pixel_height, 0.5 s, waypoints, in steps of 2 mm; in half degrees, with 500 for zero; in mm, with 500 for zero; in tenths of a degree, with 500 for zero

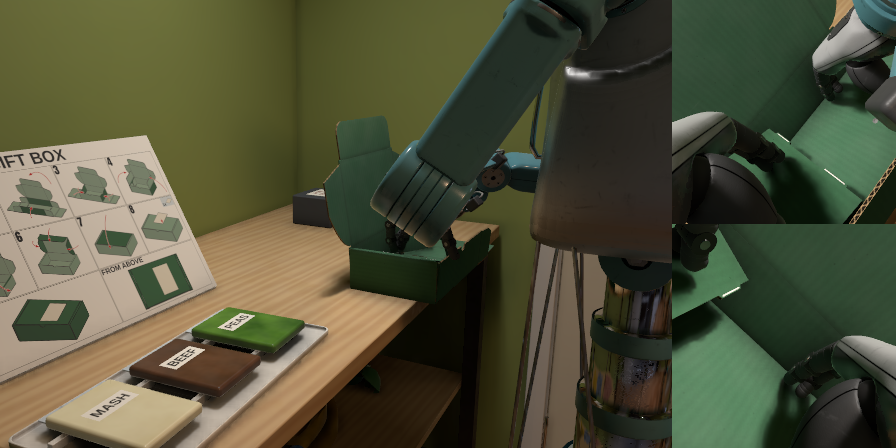R 178 366 1163, -3 100 1, -88 -3 48, 96, tips 15 -13 123, 21 105 124, 3 104 125. L 154 297 1018, 9 100 0, 71 -7 -70, 96, tips 15 12 123, 21 -104 125, 4 -107 125. Base. Camera 1181, 0 24 97, 100 0 0

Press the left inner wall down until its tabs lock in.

R426265403498500498500t500501500i500501500m502506501 L419245444485494489500t500500500i500498500m500499500 B500500500
